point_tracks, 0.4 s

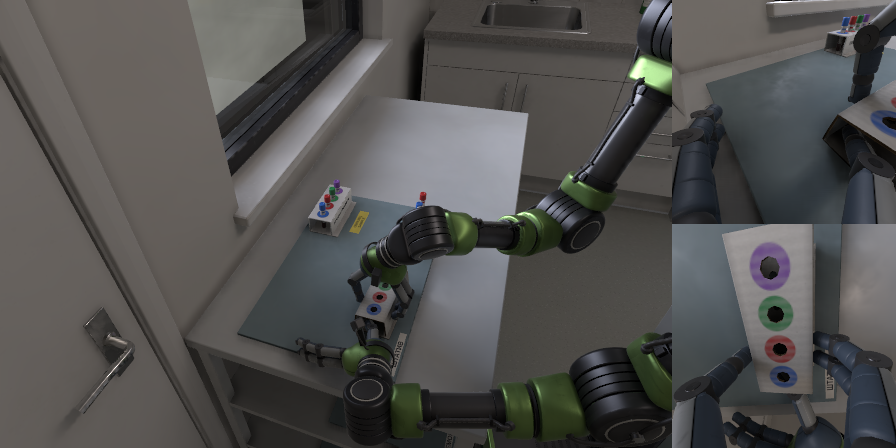R 89 162 921, 0 74 67, 91 28 -31, 62, tips 0 -41 145, 12 38 147, -12 38 147. L 0 218 898, -49 -19 85, 86 -29 43, 126, tips 0 75 145, 12 -74 147, -12 -74 147. Base. Camera 778, -5 -76 -65
0: (382.5, 261.8, 0.841)
1: (359.8, 295.4, 0.934)
2: (397.4, 308.7, 0.909)
3: (0.000, -0.041, 0.145)
4: (0.012, 0.038, 0.147)
5: (-0.012, 0.038, 0.147)
10: (368.1, 358.8, 0.796)
11: (365.0, 318.2, 0.929)
12: (302.5, 346.9, 0.866)
13: (0.000, 0.075, 0.145)
14: (0.012, -0.074, 0.147)
15: (-0.012, -0.074, 0.147)
base: (0.000, 0.000, 0.000)

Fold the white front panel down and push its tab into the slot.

0: (379.8, 261.5, 0.843)
1: (361.5, 296.5, 0.933)
2: (391.7, 307.0, 0.912)
3: (0.000, -0.029, 0.144)
4: (0.012, 0.028, 0.145)
5: (-0.012, 0.028, 0.145)
10: (369.3, 360.8, 0.802)
11: (365.6, 322.7, 0.937)
12: (303.5, 348.8, 0.871)
13: (0.000, 0.074, 0.146)
